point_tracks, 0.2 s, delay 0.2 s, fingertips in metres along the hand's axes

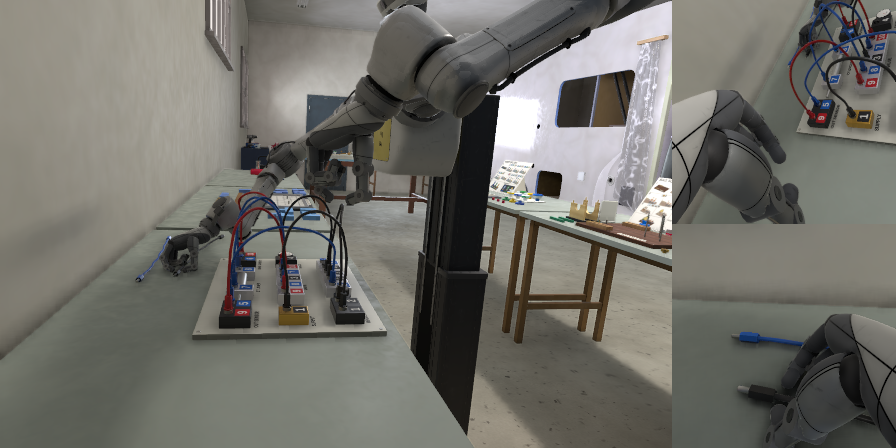R -439 133 1231, 1 89 -45, -100 -3 -9, 9, tips 17 33 122, 18 69 123, 6 47 79, -11 43 71. L 5 -33 649, -5 98 20, 81 16 -57, 12, tips 16 -30 122, 18 -71 124, 7 -47 80, -11 -43 71. Base. Camera 400, 5 -98 -20
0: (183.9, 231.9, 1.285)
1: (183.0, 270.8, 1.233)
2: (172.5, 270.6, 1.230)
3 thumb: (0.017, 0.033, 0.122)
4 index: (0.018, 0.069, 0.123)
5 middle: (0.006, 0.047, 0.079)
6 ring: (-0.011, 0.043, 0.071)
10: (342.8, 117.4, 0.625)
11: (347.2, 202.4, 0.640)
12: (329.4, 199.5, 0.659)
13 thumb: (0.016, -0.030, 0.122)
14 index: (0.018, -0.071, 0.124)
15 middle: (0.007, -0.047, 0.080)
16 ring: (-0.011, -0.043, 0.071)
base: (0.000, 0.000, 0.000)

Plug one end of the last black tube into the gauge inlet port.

0: (184.1, 232.5, 1.286)
1: (181.6, 271.3, 1.233)
2: (174.3, 271.1, 1.231)
3 thumb: (0.018, 0.052, 0.115)
4 index: (0.021, 0.052, 0.115)
5 middle: (0.006, 0.046, 0.076)
6 ring: (-0.011, 0.044, 0.068)
10: (342.7, 117.4, 0.626)
11: (347.1, 202.4, 0.640)
12: (329.2, 199.5, 0.659)
13 thumb: (0.017, -0.030, 0.122)
14 index: (0.017, -0.071, 0.123)
